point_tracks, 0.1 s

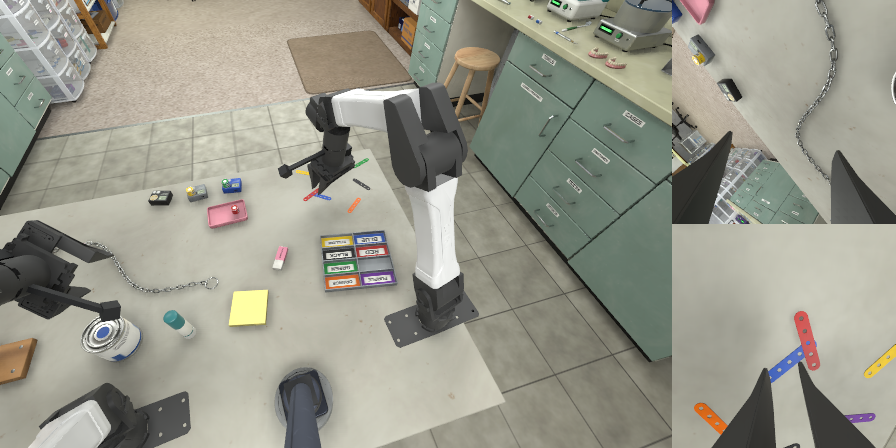R -51 -95 806, -11 49 86, -65 -69 31, 22. L -437 89 549, -16 -9 98, -54 84 -1, 75. Camera 638, 0 -61 -80
0: (318.7, 156.8, 0.702)
1: (321.1, 192.7, 0.800)
2: (311.1, 182.3, 0.813)
10: (42.3, 293.6, 0.431)
11: (80.3, 294.3, 0.549)
12: (108.8, 250.2, 0.549)

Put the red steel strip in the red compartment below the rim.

0: (311.9, 155.5, 0.715)
1: (317.8, 192.5, 0.808)
2: (307.3, 183.4, 0.823)
